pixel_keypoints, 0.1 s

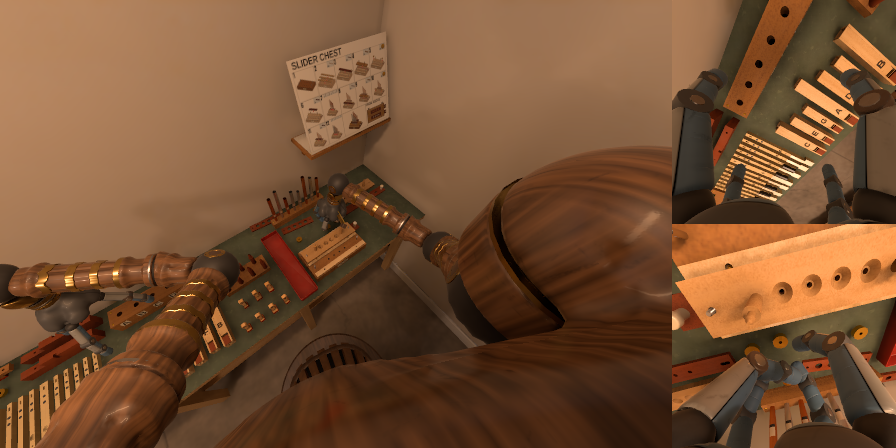R -39 -13 1079, -17 48 86, -93 -38 3, 0, tips 0 19 154, 30 0 179, 0 27 179, -30 0 179. L -703 281 696, 0 56 83, 91 -35 24, 195, tips 0 110 179, 110 0 179, 0 -110 179, -110 0 179. Base. Head -25 56. Camera 1716, 0 -55 -83

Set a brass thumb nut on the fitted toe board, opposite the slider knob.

R494476516493498514489495514t500500500i500500500m500500500r500500500 L237618500 B500500500 E501500
